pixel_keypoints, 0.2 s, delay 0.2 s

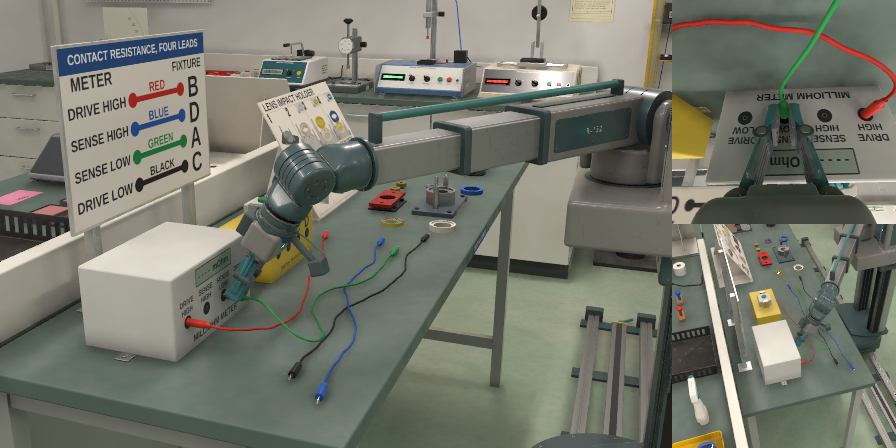R -154 103 1229, -47 77 43, -35 28 -89, 11. Base. Camera 530, 0 -95 -30

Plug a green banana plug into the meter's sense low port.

R428508504397590500391596508 B500500500
